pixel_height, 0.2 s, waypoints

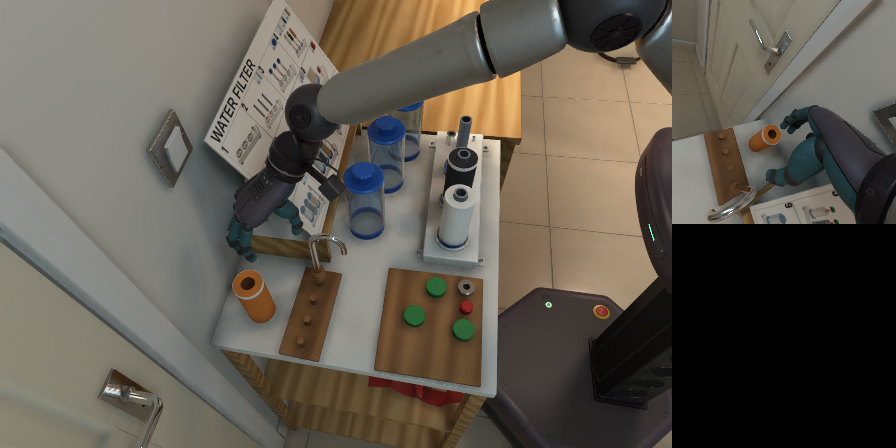R -164 638 416, 0 100 0, -88 0 -47, 69, tips 15 5 125, 24 89 126, 6 89 126, -10 40 66, -21 39 59. Base. Camera 868, -8 82 57, 100 9 0

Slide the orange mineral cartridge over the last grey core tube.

R239256213500509501501t500500500i500500500m500500500r500500500l500501499 B500500500
